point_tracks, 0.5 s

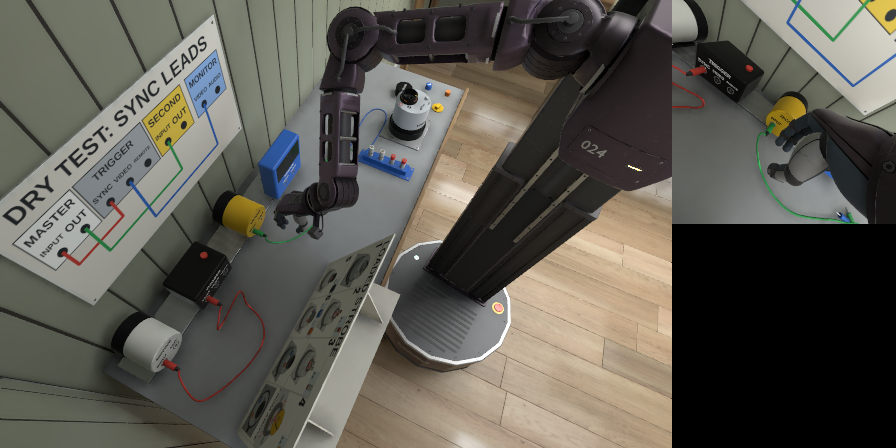R -103 6 840, -8 54 84, -90 -39 17, 24, tips 13 21 104, 20 57 105, 5 58 105, -9 34 55, -18 33 50. Base. Camera 1644, 5 -49 -87
0: (289.0, 193.7, 0.739)
1: (298.9, 229.1, 0.836)
2: (282.2, 221.7, 0.843)
3: (0.013, 0.021, 0.104)
4: (0.020, 0.057, 0.105)
5: (0.005, 0.058, 0.105)
6: (-0.009, 0.034, 0.055)
7: (-0.018, 0.033, 0.050)
base: (0.000, 0.000, 0.000)

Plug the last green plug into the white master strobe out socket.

0: (289.2, 193.2, 0.740)
1: (299.0, 228.7, 0.836)
2: (282.4, 221.3, 0.844)
3: (0.012, 0.021, 0.104)
7: (-0.017, 0.033, 0.050)
base: (-0.154, -0.026, -0.002)
